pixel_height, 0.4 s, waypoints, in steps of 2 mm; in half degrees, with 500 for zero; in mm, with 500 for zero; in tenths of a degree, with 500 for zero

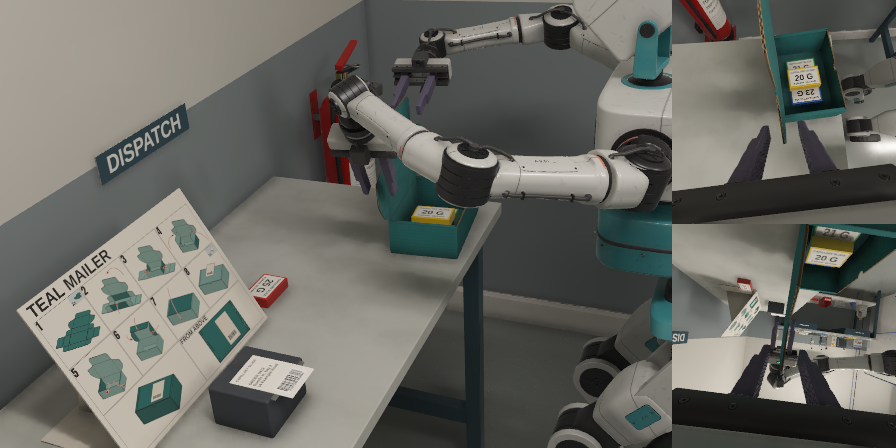R 99 639 1736, -32 25 -91, 94 -2 -34, 45. L 23 723 1517, 16 90 41, 94 -2 -33, 45. Base. Camera 1698, -4 47 88, 100 9 0

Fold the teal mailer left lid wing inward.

R406106530500500500462 L378186488500500500464 B500500500
